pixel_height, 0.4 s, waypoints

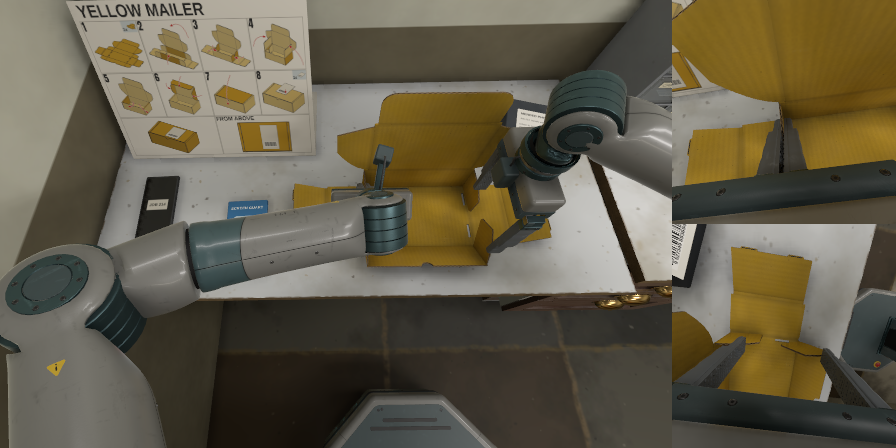R 273 554 247, 0 100 -3, 1 -3 -100, 119. L 48 600 326, -1 79 62, 100 1 1, 2. Base. Camera 636, -1 92 38, 100 1 0

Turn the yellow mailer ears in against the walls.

R486207080491500500478 L362189035500500499498 B500500500
